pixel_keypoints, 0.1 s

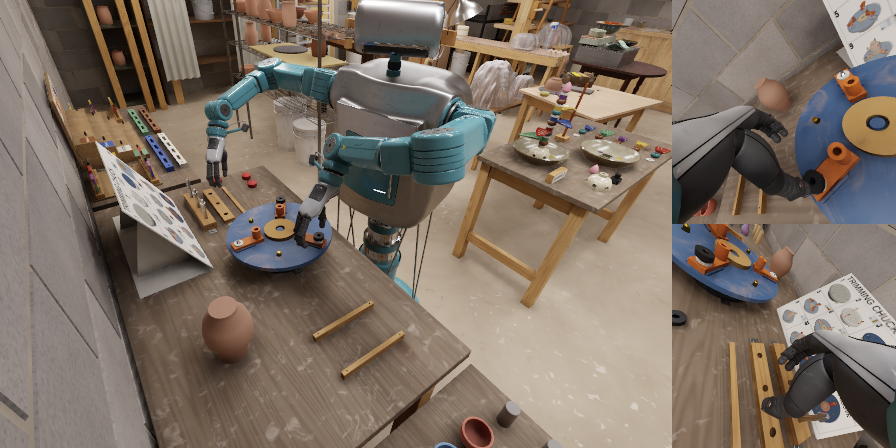R -393 -155 1160, -3 79 61, -13 61 -79, 55, tips 15 12 124, 24 82 125, 6 82 126. L -61 23 880, -3 78 62, 53 -52 68, 74, tips 15 -2 124, 24 -92 125, 6 -91 125. Base. Camera 706, 3 -79 -61

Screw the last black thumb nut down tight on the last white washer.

R385386497394425501388444494t500500500i500500500m500500499 L461461444476506453450539445t500503500i500498500m500498500
